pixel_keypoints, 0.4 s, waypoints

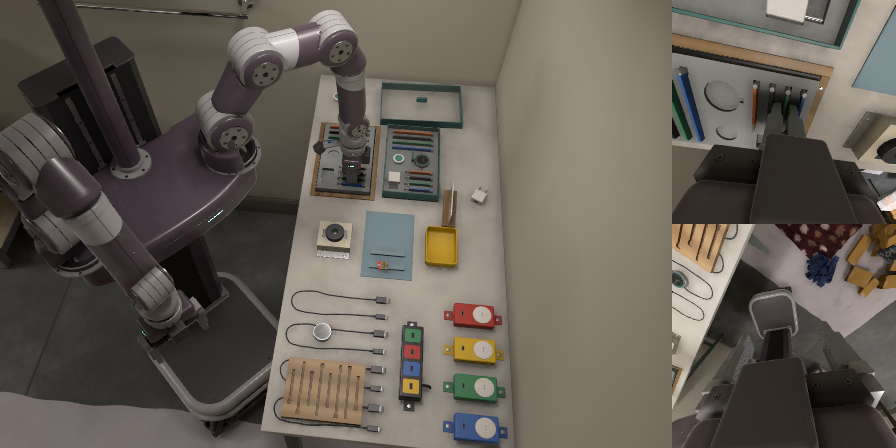R -306 224 1157, 0 54 84, -75 56 -36, 94. L 44 -129 1623, 0 54 84, -10 84 -54, 10. Base. Camera 2146, 0 -54 -84

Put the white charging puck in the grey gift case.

R329631500 L516378492514430492515413494 B500500500
